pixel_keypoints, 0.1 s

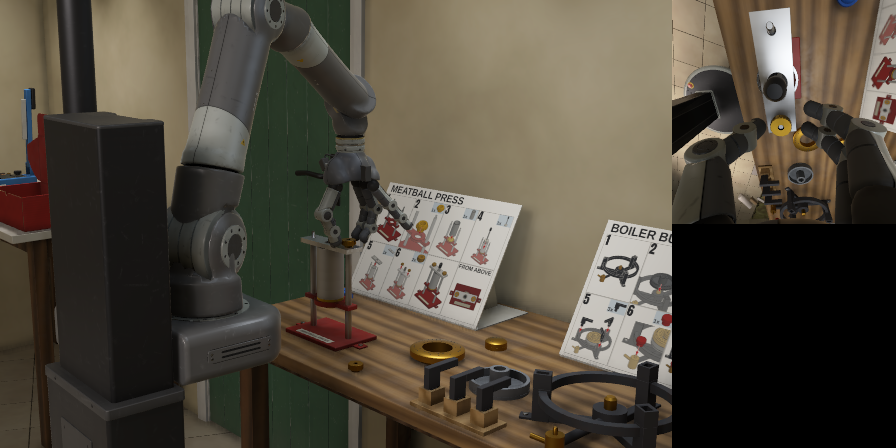R 30 22 1884, 1 98 21, 84 -12 53, 47, tips 0 -37 176, 30 34 178, 0 34 178, -30 125 157. Base. Camera 654, 0 -98 -21

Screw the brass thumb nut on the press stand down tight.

R515430494504519494528513494t500501500i500500500m500500500r500500500 B500500500
